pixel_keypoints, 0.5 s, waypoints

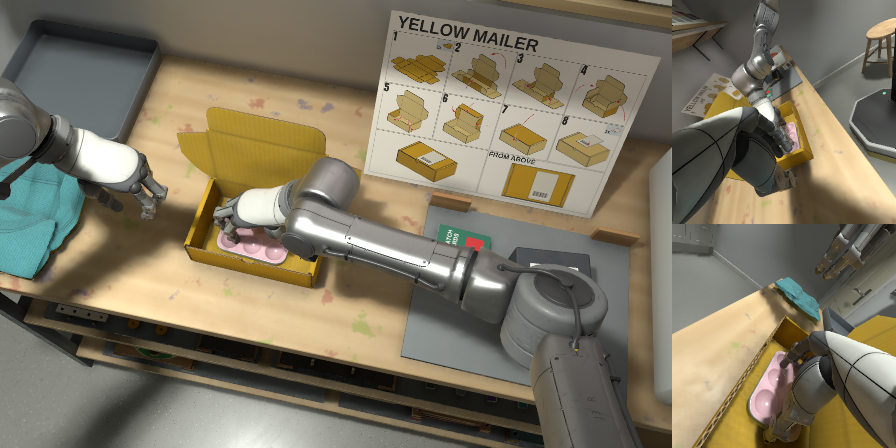R -132 27 1036, -6 42 90, -97 -24 5, 95, tips 9 -6 134, 24 91 136, 6 119 133, -11 107 132. L -307 -26 897, -2 44 90, -100 -5 0, 29, tips 15 -28 134, 26 -73 136, 7 -73 135, -10 -44 71. Base. Camera 969, 2 -44 -90

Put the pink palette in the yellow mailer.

R419479507458536504393514508t500498500i500503500m500502499r500502500 L270410500282471500311474500t500500500r500500500 B500500500
